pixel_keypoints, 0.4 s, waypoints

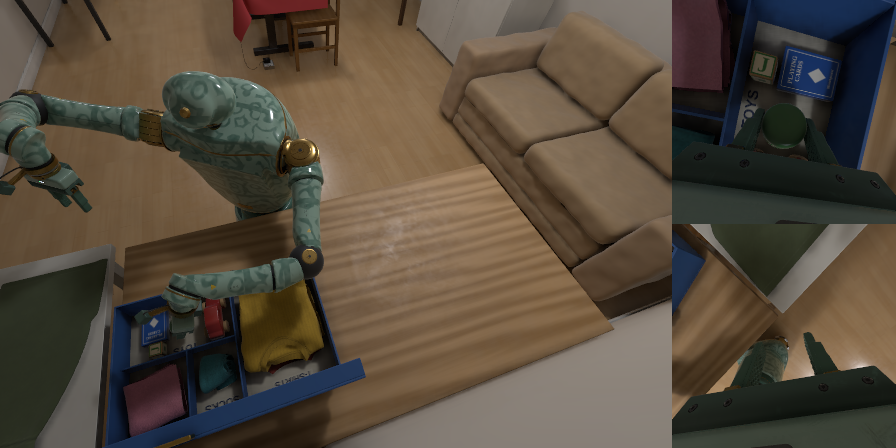R -712 -53 831, -7 63 78, -96 -24 11, 54. L -427 274 831, -41 59 69, -31 -81 50, 53. Base. Camera 1677, 4 -54 -84

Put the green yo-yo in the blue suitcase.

L349623511346632507346666512 B500500500
